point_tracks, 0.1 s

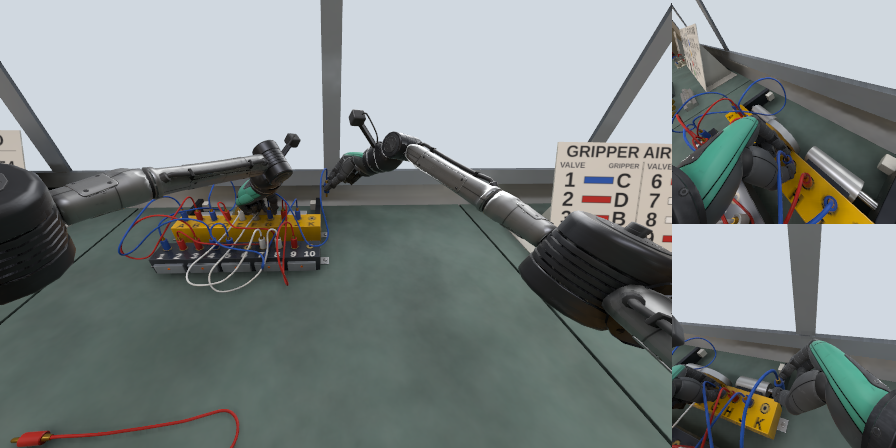R -20 -105 632, -70 60 39, -4 -58 81, 3, tips 16 32 124, 17 56 126, 7 45 63, -10 43 56, -22 42 51. L -182 -39 645, 13 57 81, 92 23 -31, 5, tips 15 -31 124, 16 -58 126, 6 -44 74, -10 -40 66, -21 -40 59. Base. Camera 430, 1 -82 -58
0: (361.4, 150.4, 0.584)
1: (327.6, 185.1, 0.622)
2: (327.5, 181.1, 0.641)
3: (0.016, 0.032, 0.124)
4: (0.017, 0.056, 0.126)
5: (0.007, 0.045, 0.063)
6: (-0.010, 0.043, 0.056)
7: (-0.022, 0.042, 0.051)
10: (248.1, 176.0, 0.548)
11: (271.1, 209.5, 0.641)
12: (263.4, 207.6, 0.649)
13: (0.015, -0.031, 0.124)
14: (0.016, -0.058, 0.126)
15: (0.006, -0.044, 0.074)
16: (-0.010, -0.040, 0.066)
17: (-0.021, -0.040, 0.059)
base: (0.000, 0.000, 0.000)

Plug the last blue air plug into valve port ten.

0: (361.3, 150.4, 0.585)
1: (327.5, 184.8, 0.624)
2: (327.4, 181.4, 0.640)
3: (0.017, 0.047, 0.119)
4: (0.019, 0.040, 0.119)
7: (-0.021, 0.042, 0.051)
10: (248.2, 176.1, 0.548)
11: (270.4, 209.5, 0.642)
12: (264.2, 207.9, 0.649)
13: (0.018, -0.059, 0.114)
14: (0.021, -0.031, 0.113)
15: (0.006, -0.044, 0.071)
16: (-0.010, -0.040, 0.063)
17: (-0.021, -0.040, 0.057)
